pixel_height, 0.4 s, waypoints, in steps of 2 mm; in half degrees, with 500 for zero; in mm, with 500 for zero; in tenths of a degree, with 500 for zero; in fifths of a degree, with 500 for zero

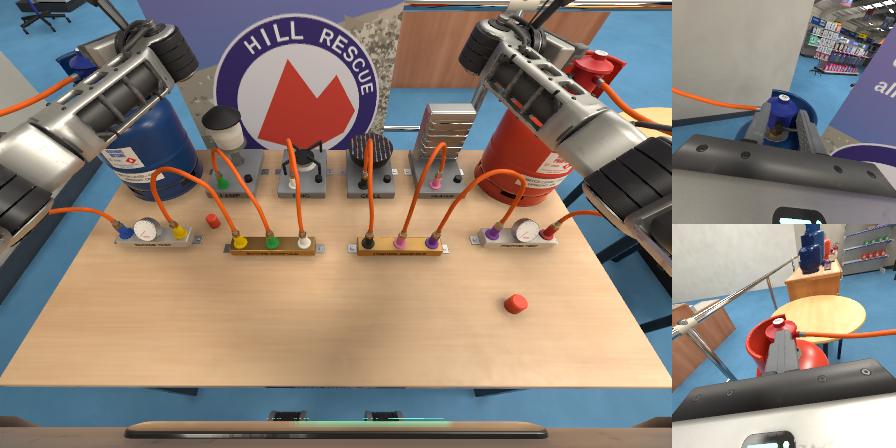R 427 220 534, 94 15 31, 31 -1 -95, 0. L -424 218 547, -85 15 50, 50 0 86, 37. Base. Head 0 54. Camera 1323, 0 81 58, 100 0 0

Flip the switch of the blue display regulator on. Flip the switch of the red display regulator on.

R561074531 L114069533 B499500500
